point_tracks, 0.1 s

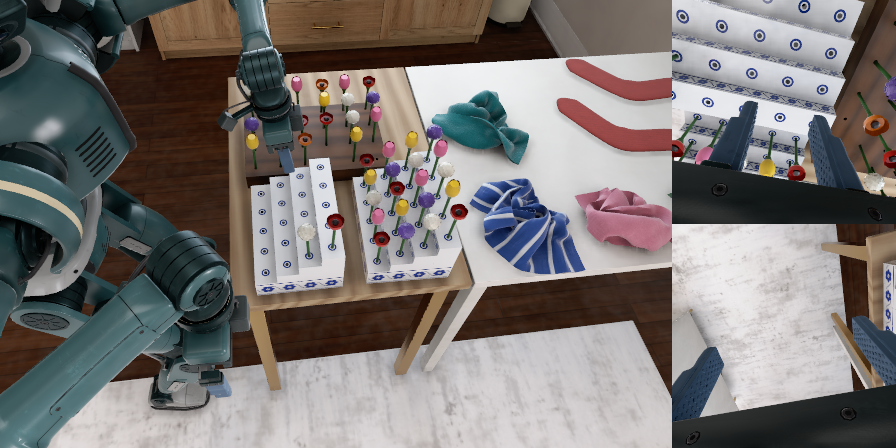R -151 161 641, -3 56 83, -12 -83 55, 110. L -95 -132 939, 11 55 83, -13 -82 56, 44. Base. Camera 945, 3 -56 -83
0: (204.6, 306.7, 0.541)
1: (221.2, 393.5, 0.605)
2: (222.5, 299.0, 0.676)
10: (273.5, 109.9, 0.840)
11: (285.4, 143.7, 0.957)
12: (287.8, 168.1, 0.921)
base: (0.000, 0.000, 0.000)

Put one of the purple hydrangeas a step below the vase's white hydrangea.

0: (204.7, 306.6, 0.541)
1: (221.2, 393.5, 0.605)
2: (222.6, 299.1, 0.676)
10: (269.5, 96.3, 0.877)
11: (281.2, 130.2, 0.995)
12: (283.3, 153.2, 0.959)
